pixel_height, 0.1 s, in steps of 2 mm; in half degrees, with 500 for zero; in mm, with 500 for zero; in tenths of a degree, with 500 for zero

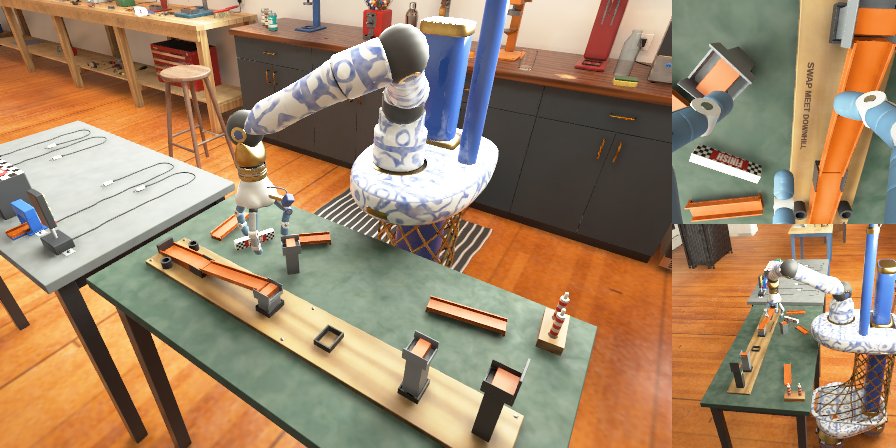R -168 569 771, 4 100 -6, -89 1 -45, 84, tips 0 -50 147, 43 25 147, -43 25 147. Base. Camera 1495, 0 57 82, 100 0 0

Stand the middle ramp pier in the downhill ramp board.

R274228467504515502499t500499500i500500500m500500500
